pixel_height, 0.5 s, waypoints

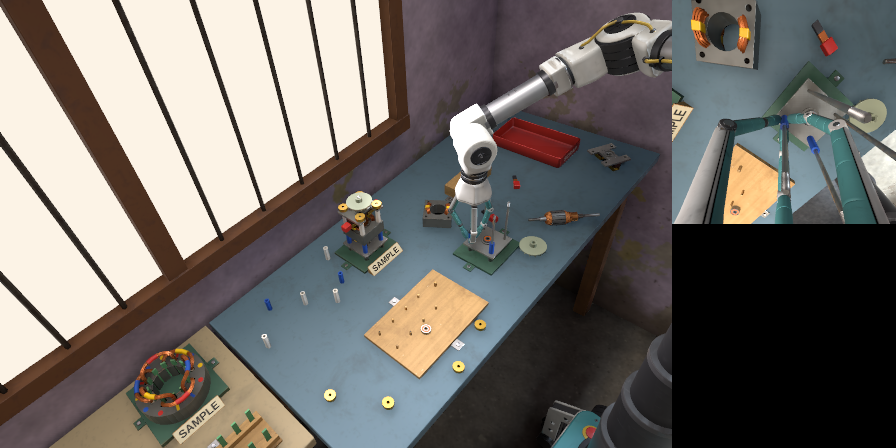R 215 944 907, 1 100 3, 81 1 -59, 10, tips 0 -11 200, 11 6 201, -9 5 200. Base. Camera 1004, -10 68 73, 99 15 0

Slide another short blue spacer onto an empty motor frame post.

R470216127500500500508t500495500i504503500m496502500 B500500500
